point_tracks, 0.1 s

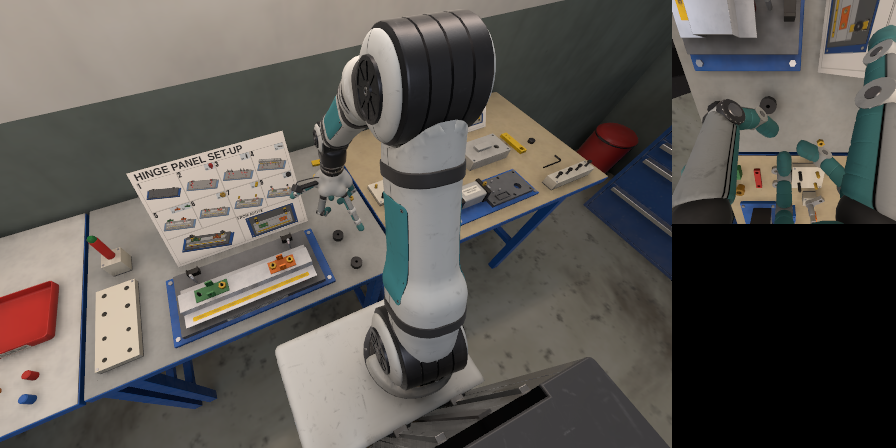R -11 -54 868, -1 57 82, 50 -71 50, 30, tips 0 -23 133, 113 -36 129, 14 18 133, -13 19 133, -112 -36 130. Base. Head -23 55. Camera 818, 0 -57 -82
0: (331.2, 176.0, 0.770)
1: (327.0, 210.5, 0.856)
2: (335.5, 198.9, 0.881)
3: (0.000, -0.023, 0.133)
4: (0.113, -0.036, 0.129)
5: (0.014, 0.018, 0.133)
6: (-0.013, 0.019, 0.133)
7: (-0.112, -0.036, 0.130)
base: (0.000, 0.000, 0.000)
head: (-0.409, 0.968)

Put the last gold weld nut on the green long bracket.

0: (342.6, 166.8, 0.802)
1: (337.2, 200.7, 0.889)
2: (346.2, 190.3, 0.913)
4: (0.112, -0.036, 0.129)
7: (-0.114, -0.037, 0.128)
